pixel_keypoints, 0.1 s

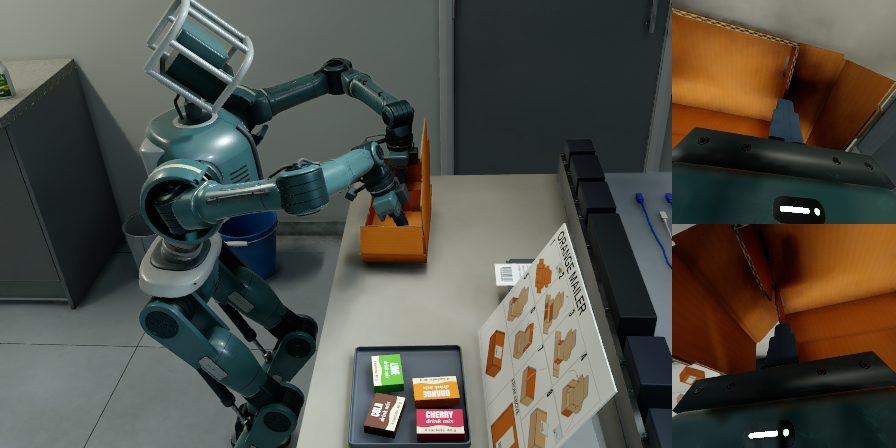R 164 20 1678, 46 80 38, 18 -50 85, 0. L 170 -91 1874, 9 85 52, 15 -53 83, 0. Base. Camera 1001, -9 -84 -53

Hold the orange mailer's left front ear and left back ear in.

R548448499570517498571507501 L563389502566447504565455501 B500500500
